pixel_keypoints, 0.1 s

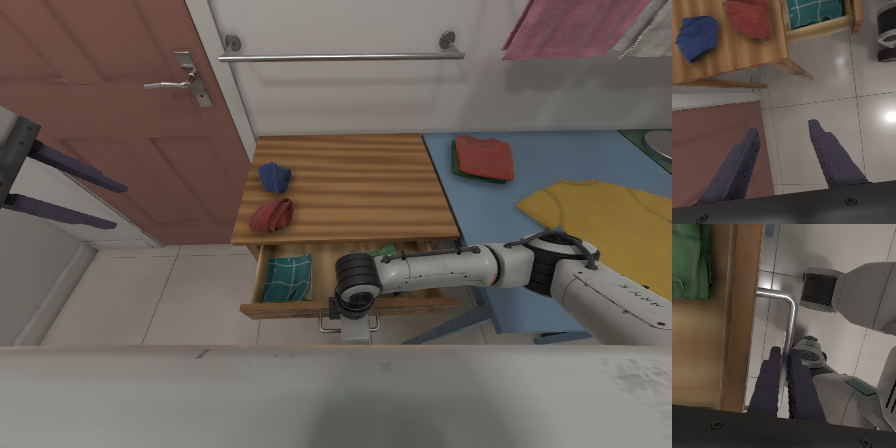R 31 251 530, 0 66 75, 4 75 -66, 10. L -403 -33 399, 17 32 93, 3 95 -32, 60. Base. Head 0 56. Camera 1325, 0 -56 -83

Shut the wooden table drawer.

R515618516512635516512649530 L173415502268502501281441501 B500500500 E500499
